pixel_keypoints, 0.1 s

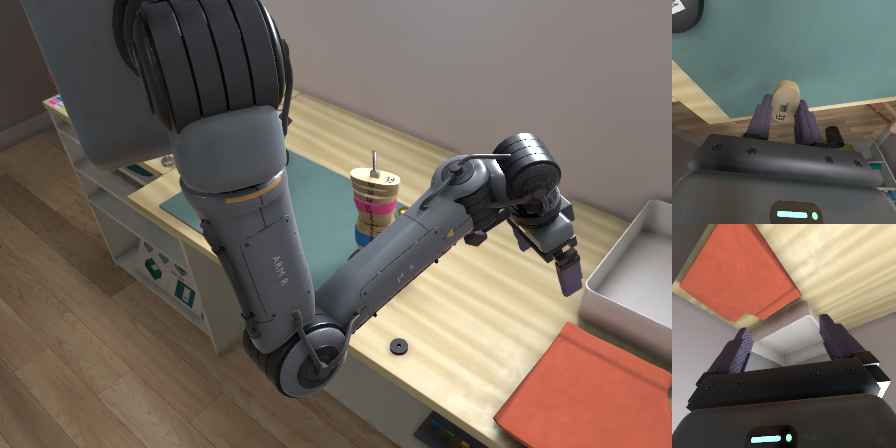R 316 57 908, 39 61 69, -37 -59 72, 94. L -210 -114 1415, -18 81 56, 39 58 -71, 33. Base. Camera 948, -7 -75 -65

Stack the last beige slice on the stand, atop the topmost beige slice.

R697482500 L420349485417424491413419474 B500500500
